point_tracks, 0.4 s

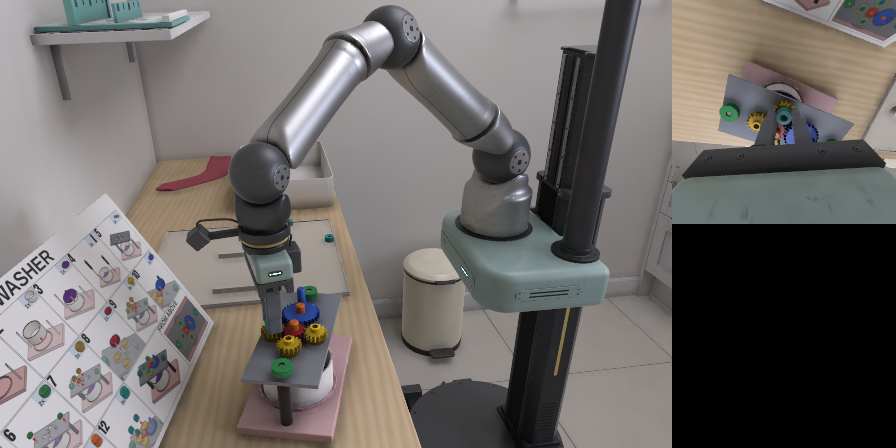R -93 138 748, 2 91 42, -32 -39 86, 21. Base. Camera 1372, -3 -91 -42
0: (264.7, 244.4, 0.698)
1: (274.2, 326.1, 0.730)
2: (268.2, 310.4, 0.766)
base: (0.000, 0.000, 0.000)

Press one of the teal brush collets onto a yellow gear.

0: (265.7, 253.5, 0.704)
1: (273.8, 329.7, 0.746)
2: (270.9, 322.0, 0.763)
